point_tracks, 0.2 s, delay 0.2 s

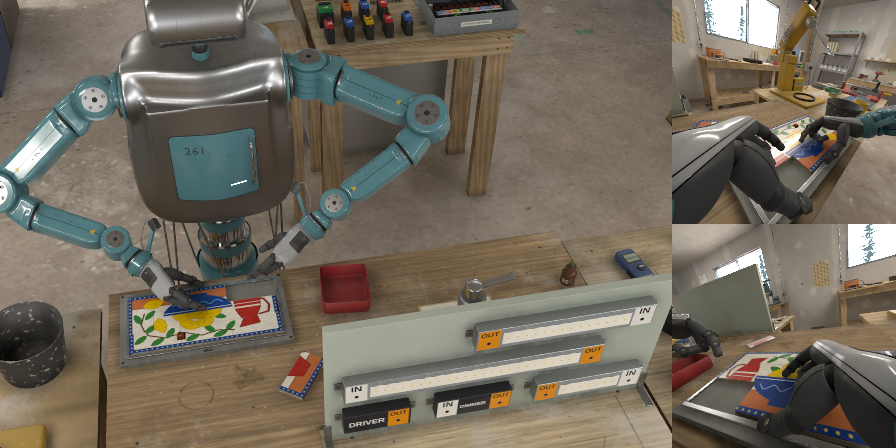R -309 162 1846, 82 35 46, 19 58 -79, 42, tips 16 7 125, 15 85 126, 6 43 74. L -177 86 1845, -73 36 57, 24 -65 72, 50, tips 15 -2 124, 15 -91 125, 6 -43 74. Base. Camera 1381, -1 -75 -67
0: (150.0, 277.8, 1.791)
1: (197.9, 285.8, 1.871)
2: (199.6, 303.7, 1.822)
3: (0.016, 0.007, 0.125)
4: (0.015, 0.085, 0.126)
5: (0.006, 0.043, 0.074)
10: (294.3, 242.4, 1.776)
11: (261.6, 250.7, 1.870)
12: (252.1, 271.7, 1.819)
13: (0.015, -0.002, 0.124)
14: (0.015, -0.091, 0.125)
15: (0.006, -0.043, 0.074)
base: (0.000, 0.000, 0.000)

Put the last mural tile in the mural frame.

0: (148.3, 270.7, 1.782)
1: (196.4, 278.1, 1.864)
2: (198.3, 298.1, 1.809)
3: (0.015, 0.003, 0.125)
4: (0.015, 0.092, 0.126)
10: (294.3, 242.5, 1.776)
11: (261.7, 250.6, 1.870)
12: (252.0, 271.8, 1.819)
15: (0.006, -0.044, 0.075)
